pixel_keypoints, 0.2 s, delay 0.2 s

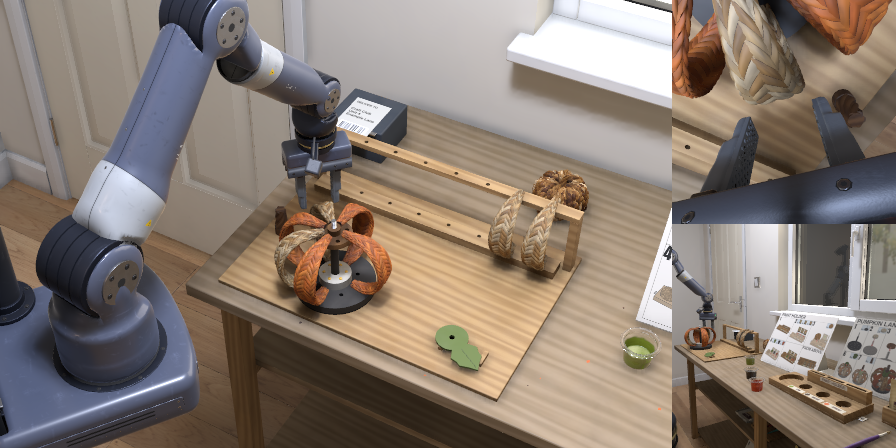R -30 -46 1911, 2 73 68, -97 19 -18, 47. Base. Camera 2115, -2 -73 -68

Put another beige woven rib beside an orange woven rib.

R497334497515406501483427493 B500500500
